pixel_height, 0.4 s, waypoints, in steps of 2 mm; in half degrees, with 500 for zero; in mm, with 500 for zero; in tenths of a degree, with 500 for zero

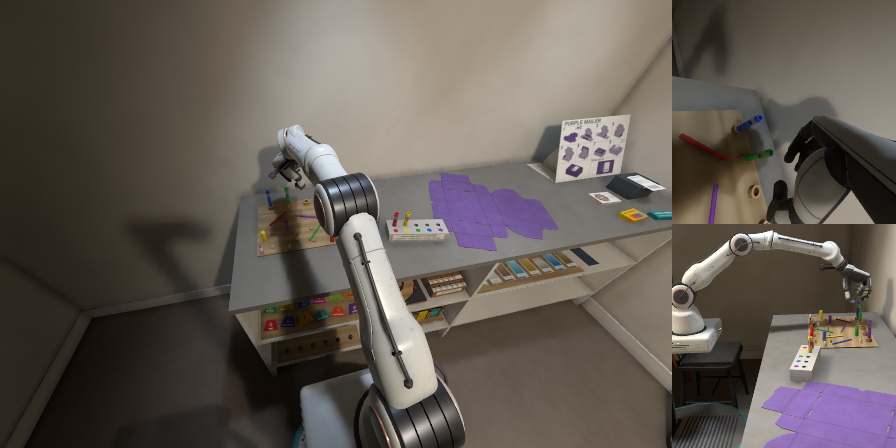R -172 586 857, 26 94 22, -69 2 72, 19, tips 24 38 154, 24 95 156, 9 62 105, -14 57 94, -30 56 85. Base. Camera 1519, 0 69 72, 100 0 0

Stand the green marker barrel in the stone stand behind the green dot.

R286184459501500501500t500500500i500500500m500500500r500500500l500500500
